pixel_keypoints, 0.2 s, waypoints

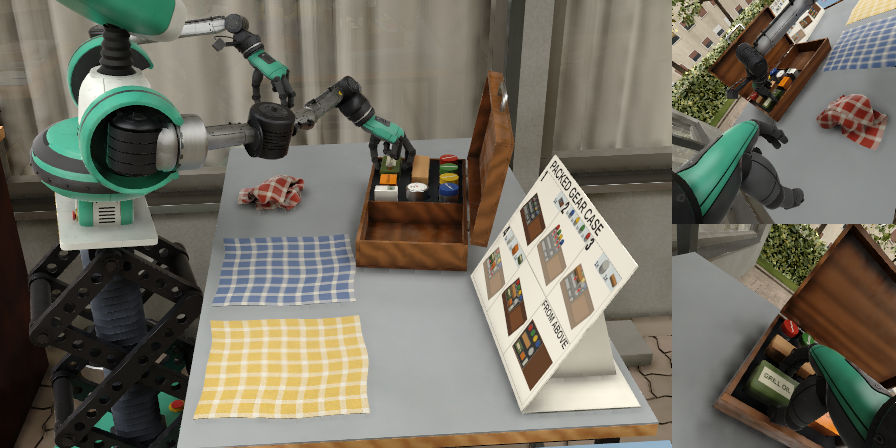R 136 -147 2031, 8 88 46, 99 -1 -15, 51, tips 15 14 124, 24 80 125, 6 80 125, -10 43 56, -22 42 51. L -166 -305 2126, 3 89 45, -85 -22 48, 70, tips 15 -4 124, 24 -89 126, 7 -89 125, -10 -40 66, -22 -39 59. Base. Camera 1702, -3 -89 -46

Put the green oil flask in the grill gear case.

R551341500539410500570409500t500496500i500500500m500503500r500500500l501500501 L432254500420318501450326499t500500500i500500500m500500500r500500500l500500500 B500500500
